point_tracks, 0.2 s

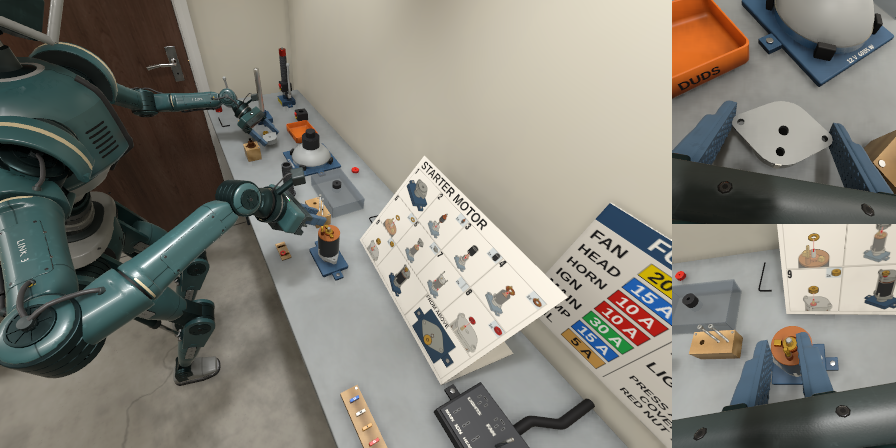R -45 -17 693, 60 14 78, 58 60 -55, 24. L -268 -354 1224, 72 65 26, -37 67 -65, 85. Base. Camera 673, 3 -70 -71
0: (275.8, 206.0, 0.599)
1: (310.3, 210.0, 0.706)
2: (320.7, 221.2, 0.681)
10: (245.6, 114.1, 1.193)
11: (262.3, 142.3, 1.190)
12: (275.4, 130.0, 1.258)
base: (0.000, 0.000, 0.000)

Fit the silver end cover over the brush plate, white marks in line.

0: (275.8, 202.8, 0.593)
1: (310.6, 207.3, 0.699)
2: (321.1, 218.5, 0.675)
10: (248.2, 108.0, 1.161)
11: (266.9, 136.2, 1.162)
12: (278.3, 124.3, 1.228)
